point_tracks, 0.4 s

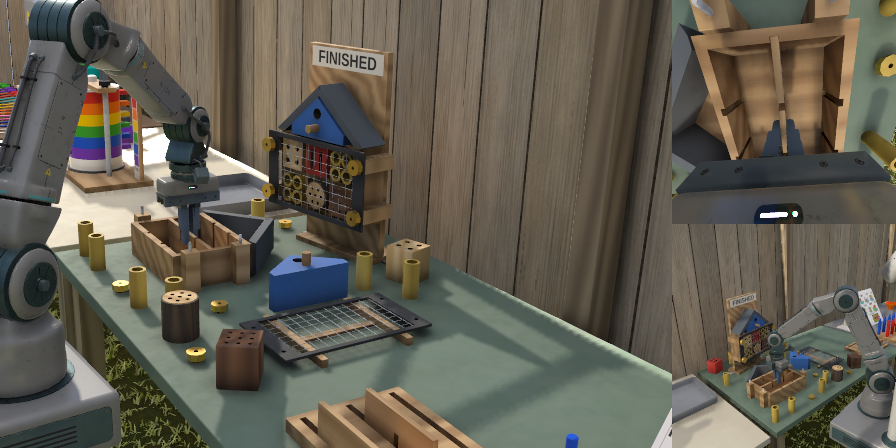R -285 26 1680, -2 95 30, -85 14 -50, 7. Base. Camera 597, 3 -95 -30
0: (186.8, 176.4, 1.644)
1: (194.9, 235.2, 1.687)
2: (182.0, 237.2, 1.674)
base: (0.000, 0.000, 0.000)

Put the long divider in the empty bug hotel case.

0: (186.6, 176.5, 1.645)
1: (197.3, 234.8, 1.690)
2: (179.1, 237.6, 1.671)
